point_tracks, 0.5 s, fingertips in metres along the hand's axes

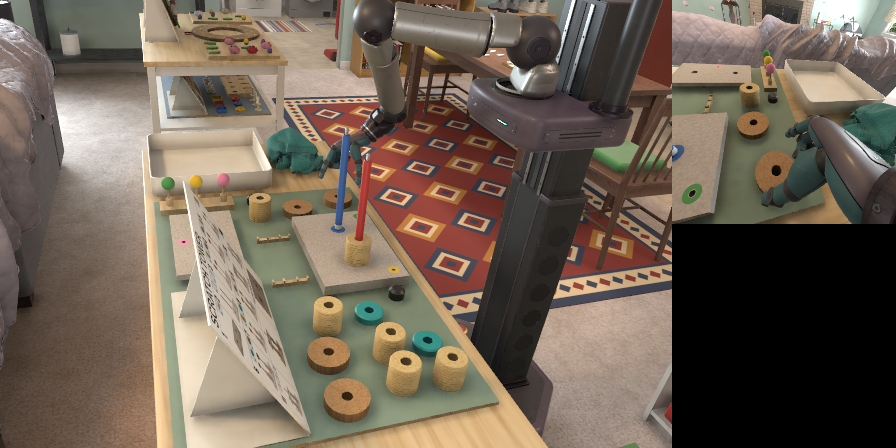R 11 -130 1559, -17 98 6, -97 -18 15, 62, tips 15 -6 124, 15 99 126, 6 44 74, -10 40 66, -21 39 59. Base. Camera 773, 8 -86 -51
0: (346.2, 133.1, 1.552)
1: (353.4, 178.6, 1.553)
2: (324.4, 173.7, 1.566)
3 thumb: (0.015, -0.006, 0.124)
4 index: (0.015, 0.099, 0.126)
5 middle: (0.006, 0.044, 0.074)
6 ring: (-0.010, 0.040, 0.066)
7 little: (-0.021, 0.039, 0.059)
base: (0.000, 0.000, 0.000)

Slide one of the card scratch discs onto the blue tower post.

0: (344.9, 144.6, 1.568)
1: (352.1, 189.5, 1.569)
2: (323.3, 184.6, 1.581)
4 index: (0.014, 0.100, 0.125)
7 little: (-0.022, 0.039, 0.059)
